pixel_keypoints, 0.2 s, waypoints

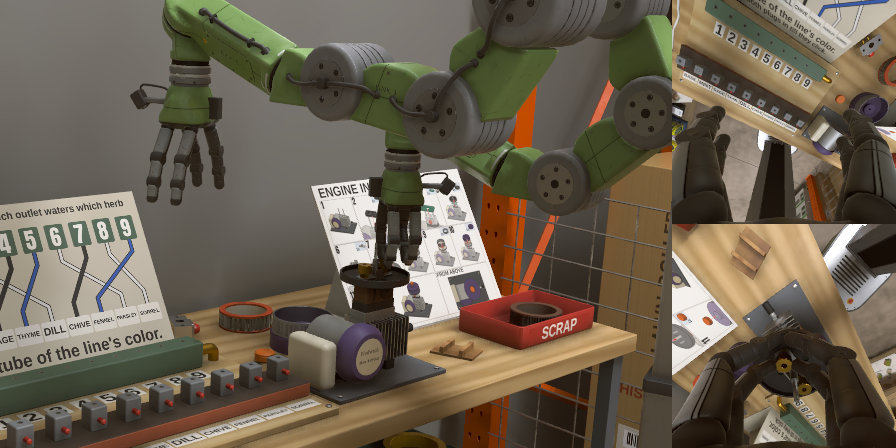R 100 56 1862, -5 98 21, 20 22 -96, 3, tips 18 -10 144, 18 9 144, -18 16 146, -18 -17 146. L -218 -54 1638, -5 98 21, 31 -18 93, 126, tips 18 74 147, 18 -74 147, -18 -74 147, -18 74 147. Base. Camera 635, 5 -98 -21

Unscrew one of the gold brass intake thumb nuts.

R560441504552545502560548507t500508496i500488495m500482492r500520491 L354321500 B500500500
